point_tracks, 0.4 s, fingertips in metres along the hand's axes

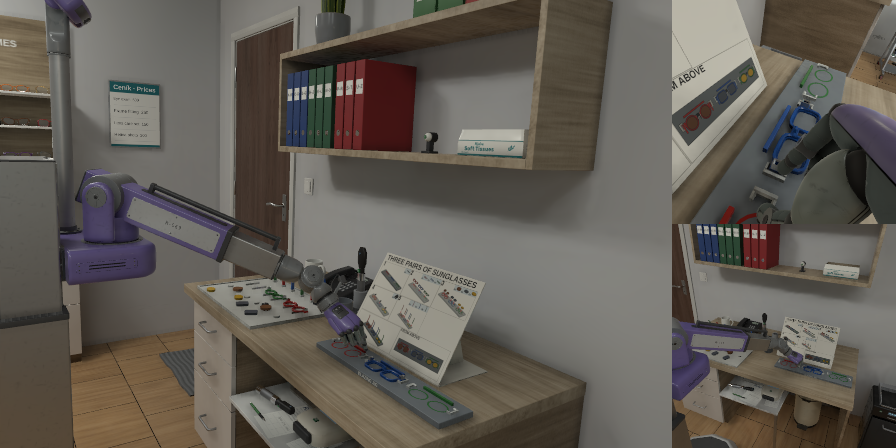R 68 341 1462, 32 87 37, 56 14 -82, 13, tips 15 25 122, 15 71 123, 6 36 87, -9 31 78, -18 32 70. Base. Camera 618, 4 -99 -15
0: (345.4, 308.6, 1.417)
1: (355.3, 340.9, 1.475)
2: (362.3, 344.7, 1.448)
3 thumb: (0.015, 0.025, 0.122)
4 index: (0.015, 0.071, 0.123)
5 middle: (0.006, 0.036, 0.087)
6 ring: (-0.009, 0.031, 0.078)
7 little: (-0.018, 0.032, 0.070)
base: (0.000, 0.000, 0.000)

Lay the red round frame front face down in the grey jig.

0: (325.0, 296.9, 1.512)
1: (334.6, 327.5, 1.571)
2: (341.1, 331.1, 1.543)
3 thumb: (0.015, 0.024, 0.122)
6 ring: (-0.009, 0.031, 0.077)
7 little: (-0.017, 0.033, 0.071)
